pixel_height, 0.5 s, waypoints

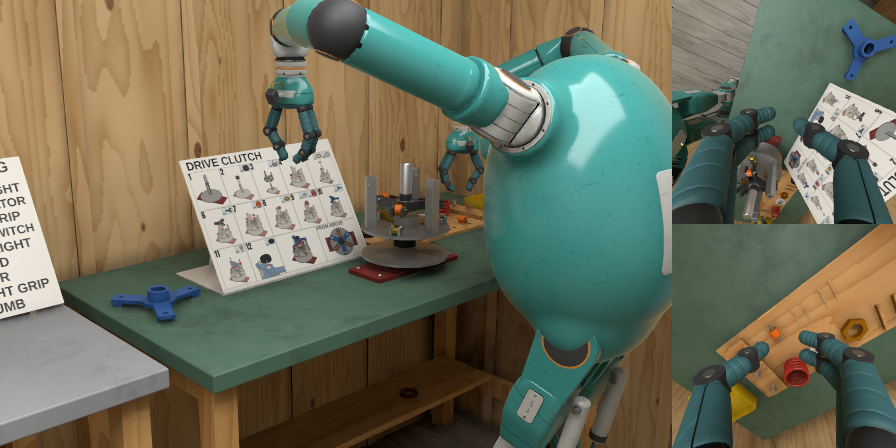R 324 485 2159, -3 100 -1, -99 -3 -15, 33, tips 0 -25 146, 12 24 147, -12 25 147. L -85 290 1576, 0 100 1, -88 -1 47, 19, tips 0 19 145, 12 -17 147, -12 -17 147. Base. Camera 604, 0 26 96, 100 1 0

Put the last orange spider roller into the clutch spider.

R461203062501472496500t500500500i500499500m500499500 L291152314500500500501t500500500i500500500m500500500 B500500500
